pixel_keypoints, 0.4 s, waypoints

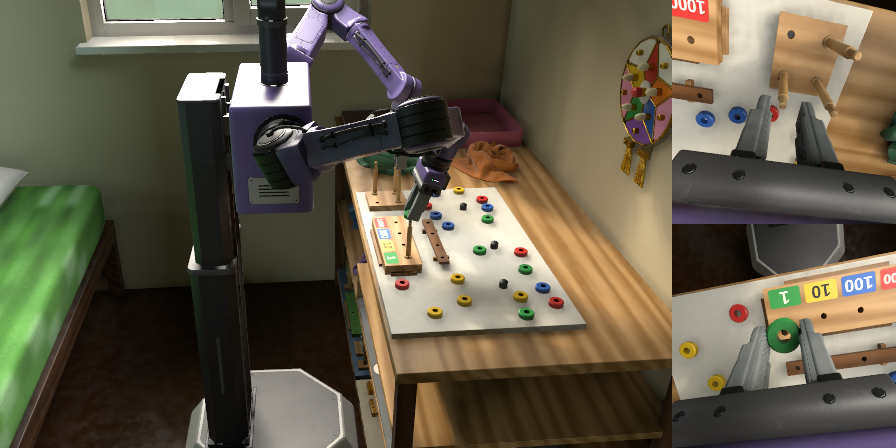R 182 -30 1616, -34 84 42, -9 -48 87, 32. L 179 -172 1901, -1 88 48, -8 -48 87, 28. Base. Camera 920, 0 -88 -48

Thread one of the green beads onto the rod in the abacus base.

R594434511575504513572492508 L564376515
